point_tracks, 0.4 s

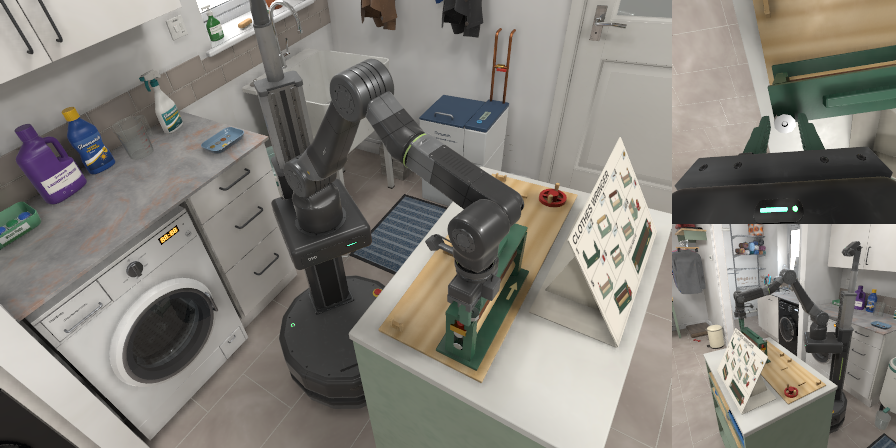R 270 174 882, 16 74 66, 63 -59 50, 38. Base. Camera 937, -15 -74 -66
0: (473.0, 269.9, 0.803)
1: (463.1, 320.0, 0.867)
2: (477.0, 300.2, 0.896)
base: (0.000, 0.000, 0.000)

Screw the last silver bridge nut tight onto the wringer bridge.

0: (473.6, 269.8, 0.804)
1: (471.8, 322.1, 0.861)
2: (469.1, 298.5, 0.904)
